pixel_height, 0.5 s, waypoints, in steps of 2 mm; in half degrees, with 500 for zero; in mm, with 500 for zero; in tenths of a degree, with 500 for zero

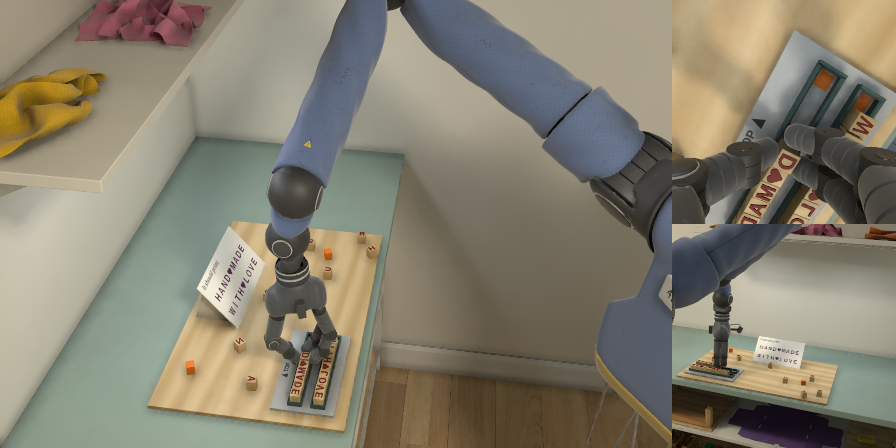R -53 1074 1136, 9 100 -1, 96 -8 28, 6, tips 0 -16 176, 15 9 176, -15 17 178. Base. Camera 1920, 0 57 82, 100 -1 0

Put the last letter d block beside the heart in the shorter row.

R302351423500500500501t500499500i500501500m500502500 B500500500
